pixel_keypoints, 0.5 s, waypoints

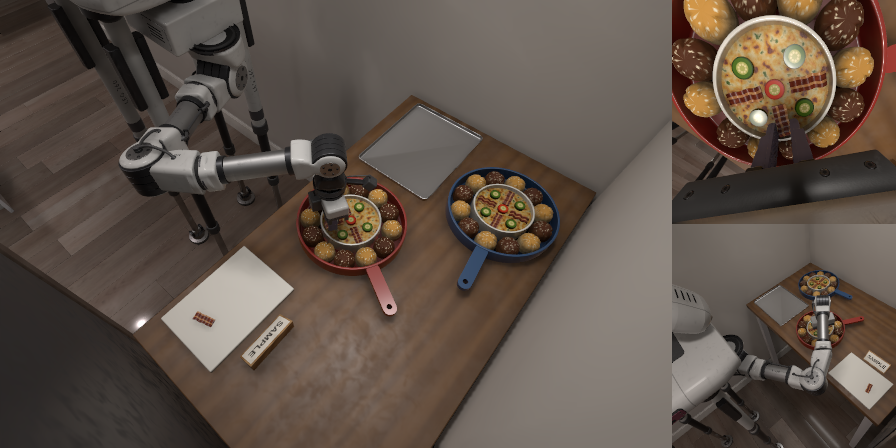R -12 -7 921, 1 54 84, 32 79 -52, 18. Camera 830, 0 -54 -84

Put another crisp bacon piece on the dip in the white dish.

R493451511492487512498509508
